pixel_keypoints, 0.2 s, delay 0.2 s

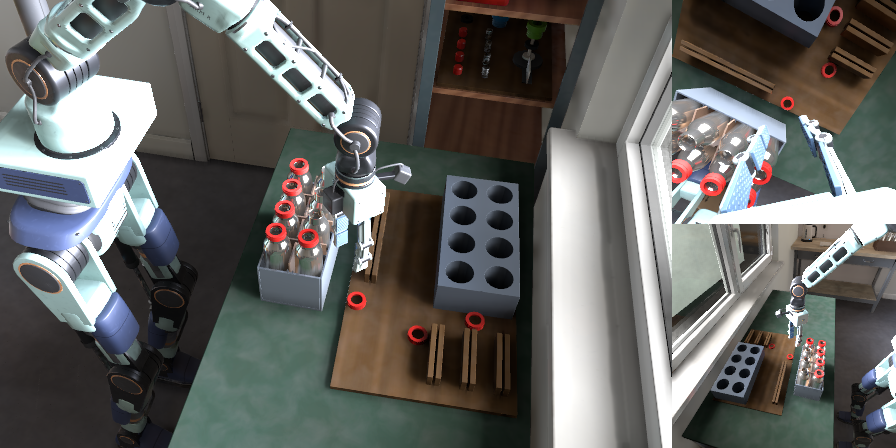R 26 43 1207, -2 66 75, 52 65 -56, 54. Base. Camera 1101, 1 -66 -75

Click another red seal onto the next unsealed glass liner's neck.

R523515550509558545533598548 B500500500
